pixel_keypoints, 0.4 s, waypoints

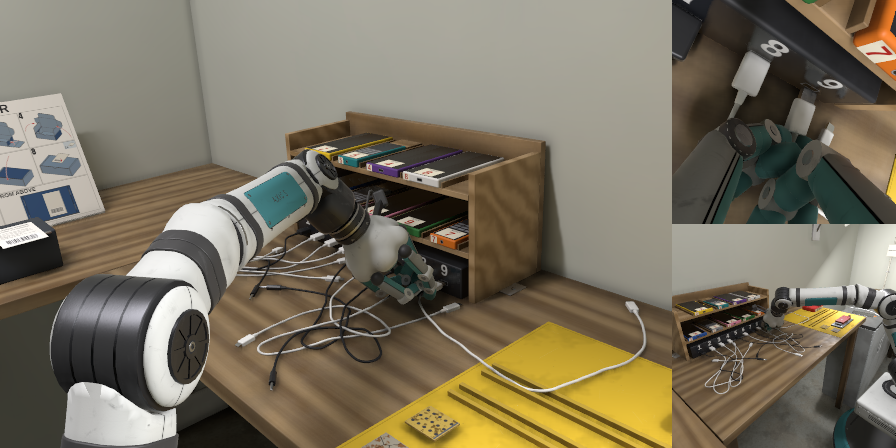R 126 101 986, 66 63 41, 26 32 -91, 5, tips 0 -5 144, -21 7 91, 7 11 148, 14 2 115, 8 -8 117. Base. Camera 459, -7 -94 -34

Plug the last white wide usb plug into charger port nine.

R533525502582594500587602505t500505497i501499503m499496498r499495496l502503495 B500500500
